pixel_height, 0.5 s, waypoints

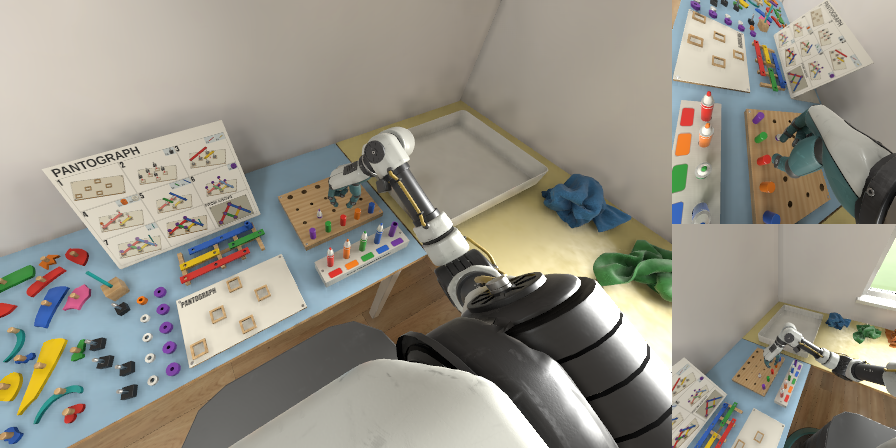R 25 565 464, -1 100 -2, -99 -1 11, 11, tips 15 29 124, 15 65 126, 6 43 74, -10 41 65, -22 40 59. Base. Head -29 54. Camera 702, 1 82 57, 100 -1 0

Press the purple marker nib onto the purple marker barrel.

R318203082502536498499t500500500i500500500m500500501r500500500l500500500 B500500500 E500500
